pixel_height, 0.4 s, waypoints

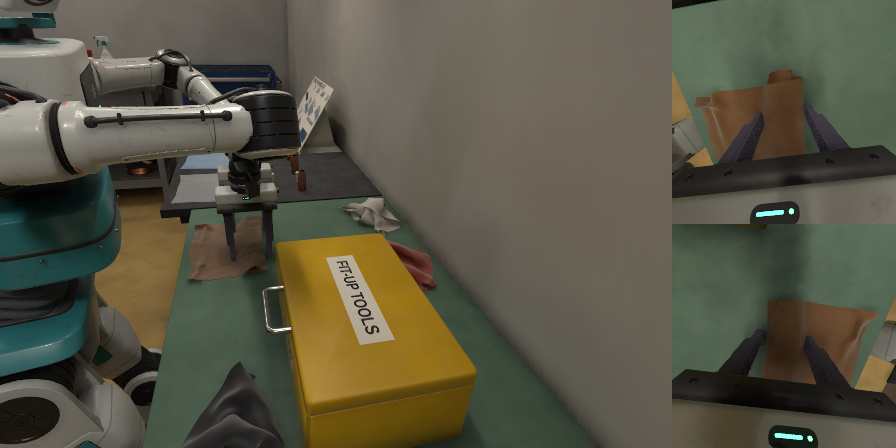R -186 492 784, 1 100 0, -97 0 -24, 72. L -219 492 922, 0 100 0, 97 0 24, 72. Base. Camera 511, 1 46 89, 100 -3 0

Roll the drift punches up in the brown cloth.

R251254013500500500500 L248227013500500500500 B500500500
